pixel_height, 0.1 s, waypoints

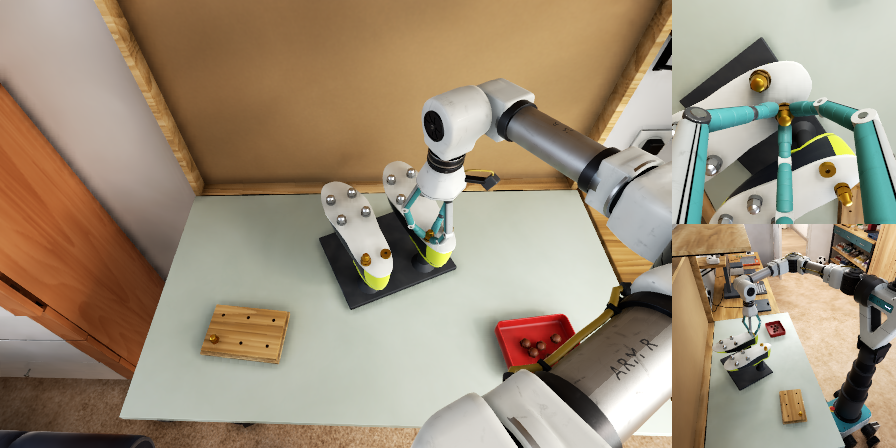R 147 672 486, 0 100 0, -69 0 -73, 12, tips 0 -12 199, 10 6 199, -11 8 199. Camera 852, -6 79 61, 100 7 0

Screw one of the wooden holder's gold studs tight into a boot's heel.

R429233179500552500488t500506498i490497497m510493496
